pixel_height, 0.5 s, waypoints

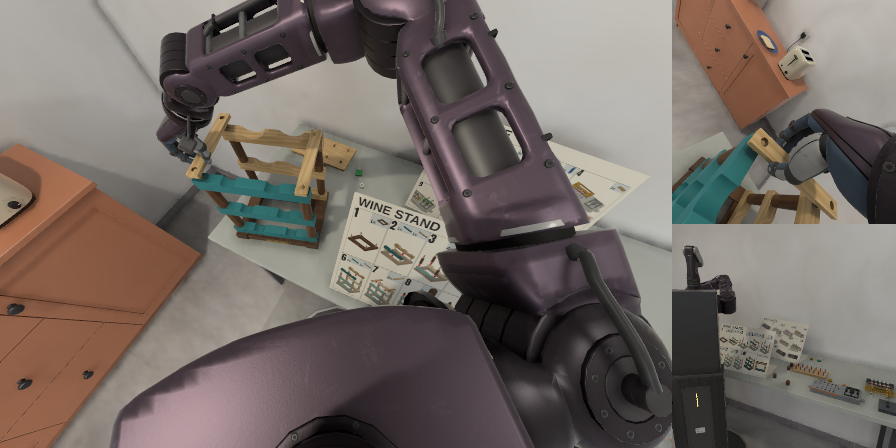R -279 345 327, 2 99 13, -99 0 15, 19, tips 13 23 104, 20 55 105, 5 55 105, -9 36 47, -18 35 43. Base. Camera 642, 0 89 45, 100 0 0

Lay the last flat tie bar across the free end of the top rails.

R201160287500500500485t501514496i499493498m500494498r500499500l500500500 B500500500
